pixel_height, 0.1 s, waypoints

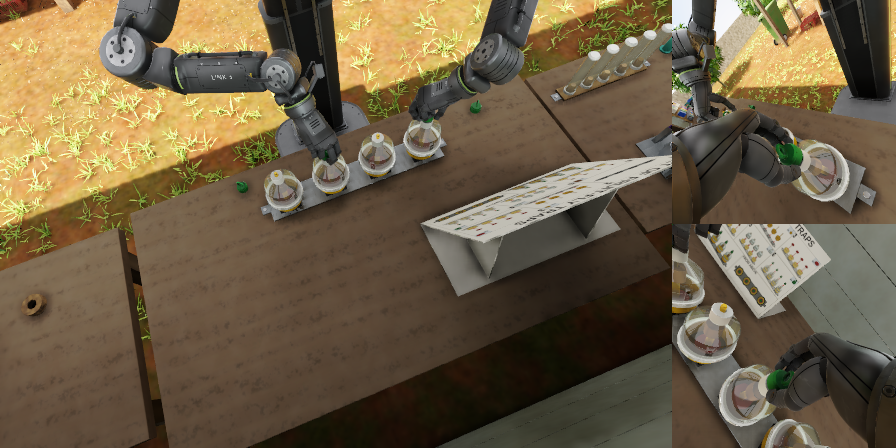R -76 685 454, -1 100 0, 62 1 -78, 24, tips 13 18 105, 20 54 105, 4 55 106, -9 36 47, -18 35 43. L 155 686 543, 1 100 0, 99 -1 -15, 24, tips 12 -19 105, 21 -56 105, 5 -55 105, -8 -36 47, -18 -35 43. Base. Camera 841, -8 92 38, 100 8 0

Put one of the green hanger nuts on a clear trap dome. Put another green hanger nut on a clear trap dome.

R326151156500431499513t499496499i500508500m500508499r500498505l500499503 L427114155500414500512t500505500i500493500m500493500r500501503l500501504 B499500500
